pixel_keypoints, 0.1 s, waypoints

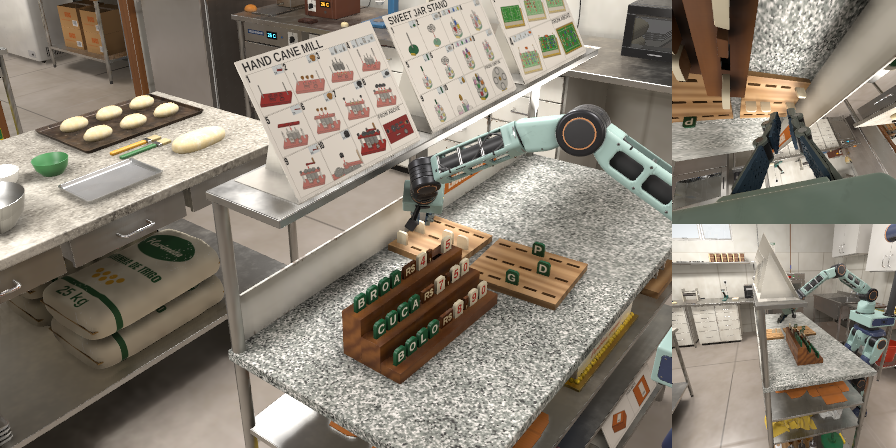R 224 -15 1814, 10 33 94, -99 -9 14, 15. Base. Camera 1046, -4 -88 -48

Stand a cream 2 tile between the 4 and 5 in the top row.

R598452551592475551577477544 B500500500
